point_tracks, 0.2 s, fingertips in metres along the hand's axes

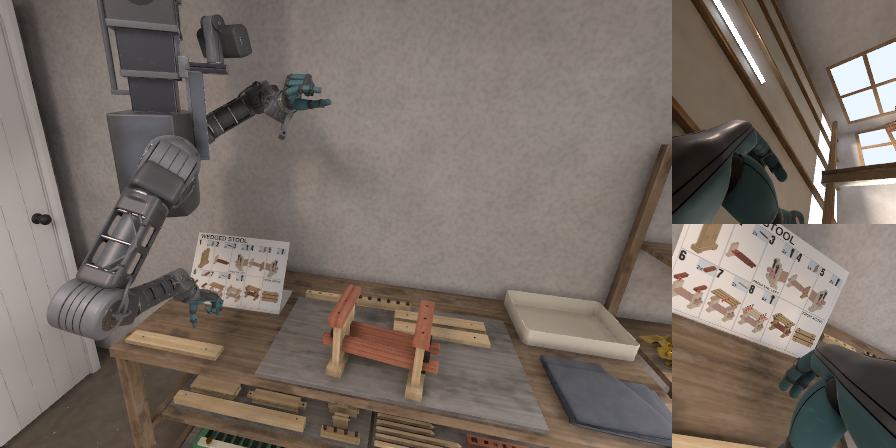R -446 319 1170, -6 92 38, 52 -30 80, 70, tips 15 4 125, 24 89 125, 6 89 126, -10 40 66. L -36 -305 815, 88 19 -43, 39 19 90, 22, tips 16 -21 124, 15 -72 125, 7 -43 74, -10 -40 66. Base. Camera 842, 4 -94 -34
0: (201.6, 286.3, 1.124)
1: (193.6, 323.1, 1.134)
2: (215.3, 309.5, 1.206)
3 thumb: (0.015, 0.004, 0.125)
4 index: (0.024, 0.089, 0.125)
5 middle: (0.006, 0.089, 0.126)
6 ring: (-0.010, 0.040, 0.066)
10: (279.2, 93.9, 0.866)
11: (323.8, 99.8, 0.833)
12: (316.2, 90.5, 0.796)
13 thumb: (0.016, -0.021, 0.124)
14 index: (0.015, -0.072, 0.125)
15 middle: (0.007, -0.043, 0.074)
16 ring: (-0.010, -0.040, 0.066)
base: (0.000, 0.000, 0.000)

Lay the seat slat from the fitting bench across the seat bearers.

0: (187.3, 290.3, 1.138)
1: (180.9, 327.8, 1.142)
2: (200.5, 313.1, 1.220)
5 middle: (0.006, 0.090, 0.126)
6 ring: (-0.010, 0.041, 0.066)
10: (279.1, 94.0, 0.866)
11: (323.7, 99.8, 0.834)
12: (316.1, 90.5, 0.796)
